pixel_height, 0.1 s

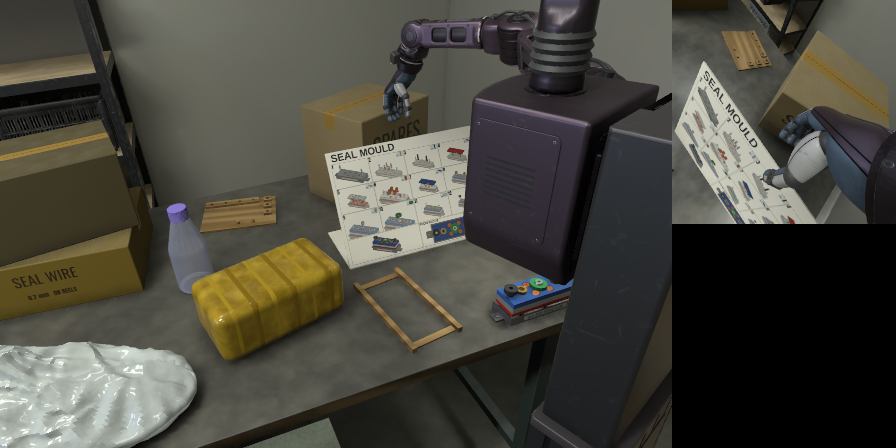R 135 412 1197, 12 93 -35, -57 36 74, 47, tips 13 10 104, 18 69 105, 3 69 105, -11 70 102, -24 72 91. Base. Camera 741, -4 52 85, 100 7 0

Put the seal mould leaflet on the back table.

R401110348500500500507t500496500i500504500m500504500r500504500l501502501 B500500500
